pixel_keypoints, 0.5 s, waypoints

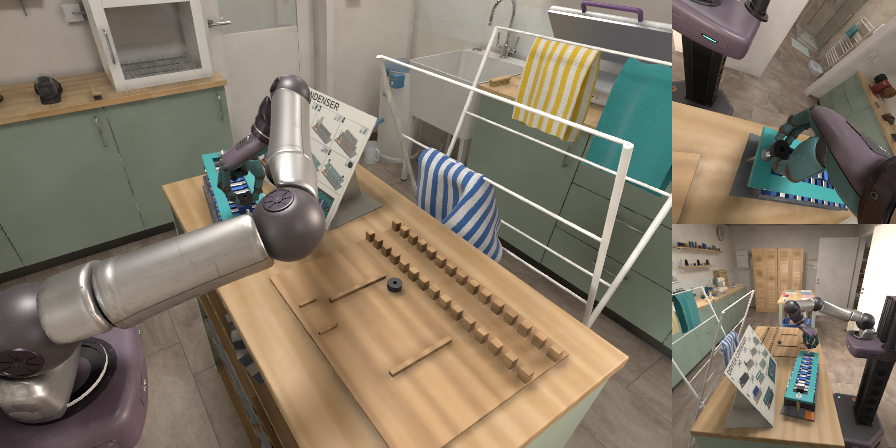R -197 -60 894, 0 81 59, -98 11 -15, 24, tips 15 26 124, 24 64 125, 6 66 125, -10 43 56, -22 42 51. Base. Camera 639, 0 -81 -59

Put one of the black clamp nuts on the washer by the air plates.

R403399519417471516404473519t502517495i498490497m500492497r500500500l500500500 B500500500
